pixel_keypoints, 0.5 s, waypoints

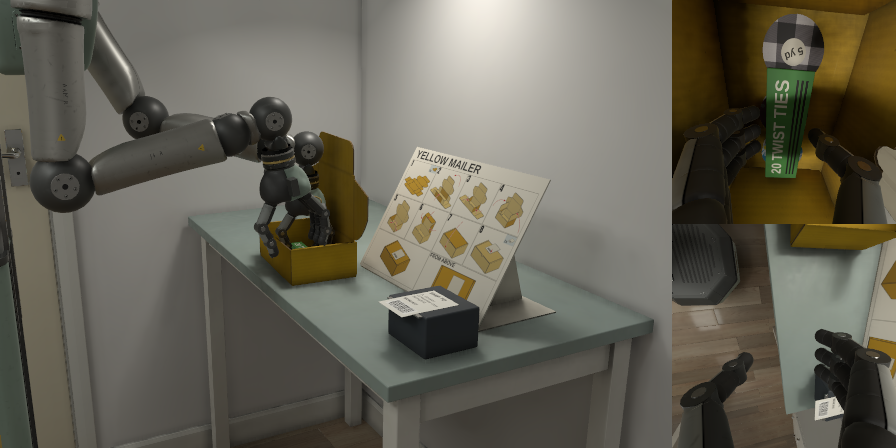R -76 32 1320, 17 93 32, 88 -29 37, 72, tips 0 -46 145, 23 43 147, 0 44 147, -23 44 147. L -73 56 1637, -3 96 29, -93 8 -37, 54, tips 0 38 145, 23 -36 147, 0 -35 147, -23 -35 147. Base. Camera 526, 0 -96 -27

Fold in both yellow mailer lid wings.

R446433500438534501479514499t500500500i500501500r500500500 L466429494449507495482501496t500502500i500498500m500496500r500496500 B500500500
